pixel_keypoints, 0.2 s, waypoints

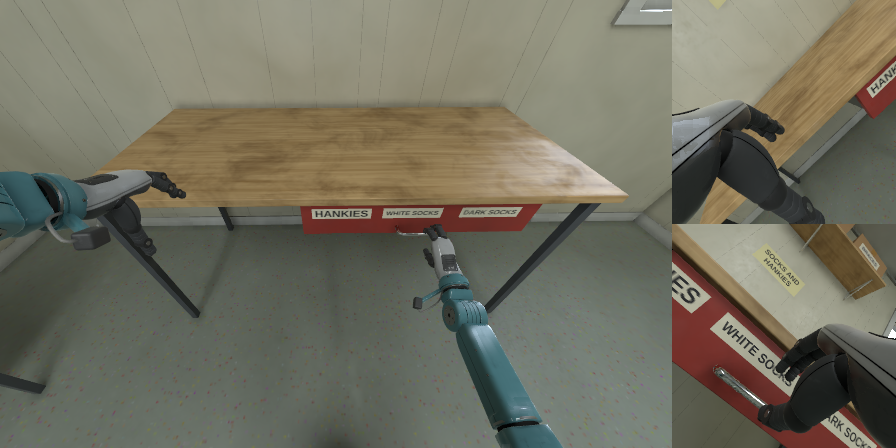R 260 51 686, -1 -24 97, 0 -97 -24, 43, tips 15 18 124, 21 76 125, 4 76 125. L -303 -8 425, 3 50 87, -8 87 -50, 96, tips 15 10 123, 21 -104 125, 4 -105 125. Base. Head 0 45. Camera 1226, 0 -71 -71

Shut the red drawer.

R626567409601558428604516419t500493500i500507500m500506500 L271422498314534501341454496t500500500i500501501m500500499 B500500500
